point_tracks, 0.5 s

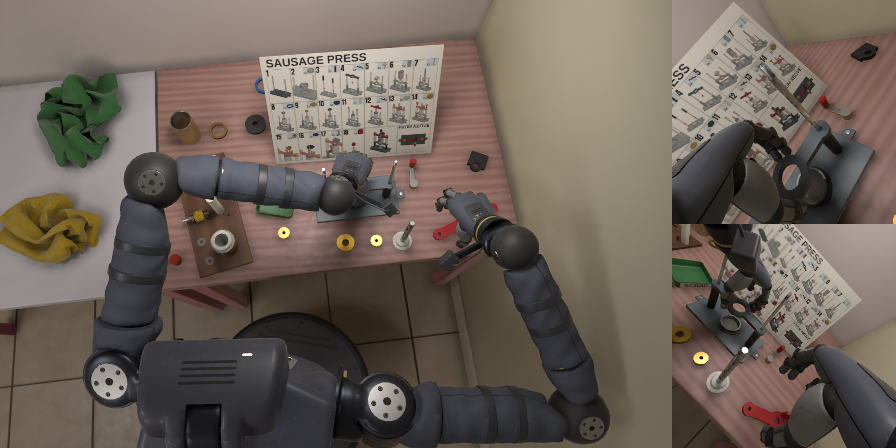R 239 1 969, 1 27 96, -34 -91 25, 68, tips 15 5 124, 24 89 125, 7 89 125, -10 40 66, -22 39 60. L 50 -91 1072, 1 27 96, -34 91 -25, 55, tips 15 -8 124, 24 -78 126, 7 -78 125, -10 -43 56, -22 -42 51. Base. Camera 1869, 0 -27 -96
0: (466.2, 205.8, 0.854)
1: (459.5, 243.0, 0.958)
2: (442.5, 204.3, 0.980)
3: (0.015, 0.005, 0.124)
4: (0.024, 0.089, 0.125)
5: (0.007, 0.089, 0.125)
6: (-0.010, 0.040, 0.066)
7: (-0.022, 0.039, 0.060)
10: (359.1, 162.9, 0.956)
11: (351.5, 197.9, 1.063)
12: (362.3, 169.0, 1.081)
13: (0.015, -0.008, 0.124)
14: (0.024, -0.078, 0.126)
15: (0.007, -0.078, 0.125)
16: (-0.010, -0.043, 0.056)
17: (-0.022, -0.042, 0.051)
base: (0.000, 0.000, 0.000)

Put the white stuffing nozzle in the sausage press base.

0: (419.4, 227.9, 0.808)
1: (417.2, 264.7, 0.912)
2: (401.4, 223.3, 0.935)
7: (-0.021, 0.039, 0.060)
10: (348.8, 144.1, 0.921)
11: (339.9, 187.2, 1.025)
12: (355.3, 147.9, 1.049)
13: (0.015, 0.001, 0.124)
14: (0.024, -0.094, 0.126)
15: (0.007, -0.094, 0.125)
16: (-0.010, -0.041, 0.063)
17: (-0.022, -0.041, 0.057)
